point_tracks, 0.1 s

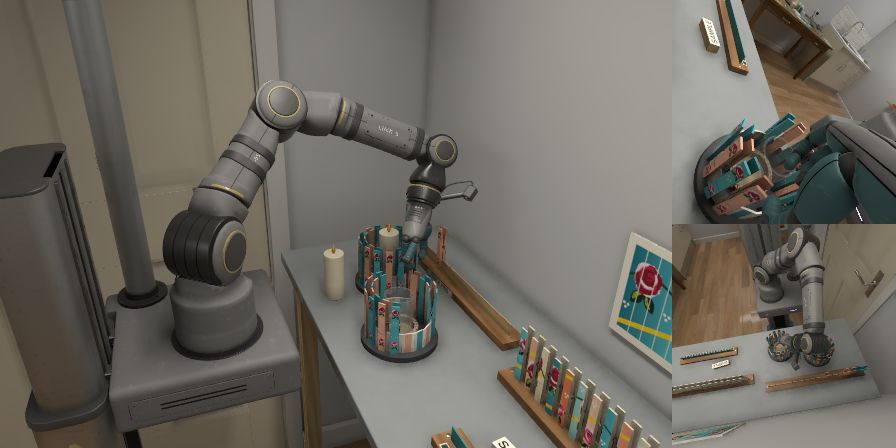R 150 77 1004, 3 90 43, -53 37 -76, 18, tips 14 18 91, 14 60 91, 5 36 60. Base. Camera 634, -2 -90 -43
0: (417.0, 205.6, 0.953)
1: (418.6, 259.8, 1.018)
2: (410.2, 268.6, 0.989)
3: (0.014, 0.018, 0.091)
4: (0.014, 0.060, 0.091)
5: (0.005, 0.036, 0.060)
base: (0.000, 0.000, 0.000)

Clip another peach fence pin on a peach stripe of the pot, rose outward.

0: (420.6, 188.7, 0.963)
1: (418.5, 243.1, 1.030)
2: (417.5, 251.9, 0.998)
3: (0.014, 0.019, 0.090)
4: (0.014, 0.059, 0.091)
5: (0.005, 0.036, 0.061)
